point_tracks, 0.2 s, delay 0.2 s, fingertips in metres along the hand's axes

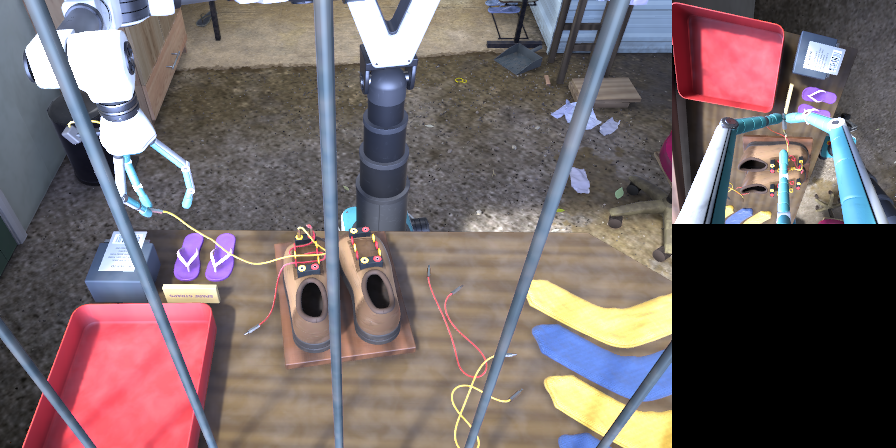R -329 -30 1052, 0 70 71, 34 -67 66, 39, tips 0 -9 200, 8 5 199, -53 30 199. Base. Camera 1835, -2 -69 -72
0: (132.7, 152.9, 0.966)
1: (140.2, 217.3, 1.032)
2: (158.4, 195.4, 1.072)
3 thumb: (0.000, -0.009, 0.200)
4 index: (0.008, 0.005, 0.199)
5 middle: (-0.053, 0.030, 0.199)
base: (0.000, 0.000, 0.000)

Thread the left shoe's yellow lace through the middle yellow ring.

0: (186.5, 151.5, 0.930)
1: (196.8, 215.6, 1.000)
2: (211.7, 198.9, 1.027)
3 thumb: (0.000, -0.003, 0.199)
4 index: (0.003, -0.002, 0.197)
